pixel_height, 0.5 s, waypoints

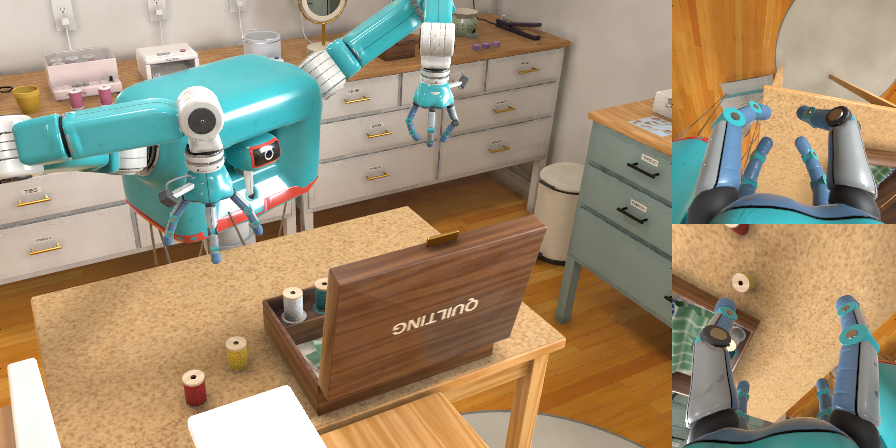R -205 595 997, 1 100 -1, -20 1 98, 126, tips 0 -71 124, 74 0 123, 0 71 124, -74 0 122. L 208 600 1426, 0 100 0, 99 0 -15, 42, tips 0 27 123, 28 0 124, 0 -28 123, -28 0 124. Base. Camera 794, 0 50 87, 100 0 0

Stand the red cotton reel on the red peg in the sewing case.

R208255183500515500481t500510499i486500500m500490499r514500501 L430135194500500500499t500499500i501500500m500500500r499500500 B500500498
